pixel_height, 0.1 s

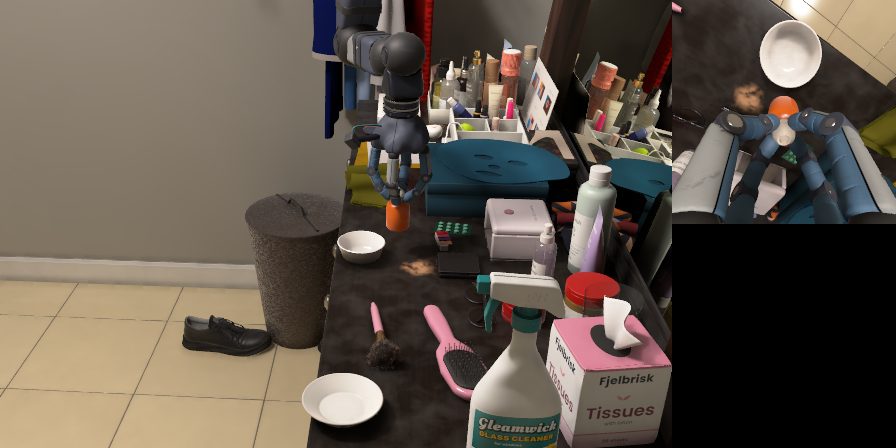R 110 601 1311, 0 100 0, 32 0 95, 18, tips 0 -17 146, 17 0 146, 0 17 146, -17 -1 146. Base. Camera 720, 0 45 89, 100 0 0

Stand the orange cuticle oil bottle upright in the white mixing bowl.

R397192119500500500485t500512494i483498491m500483491r517501491 B500498490
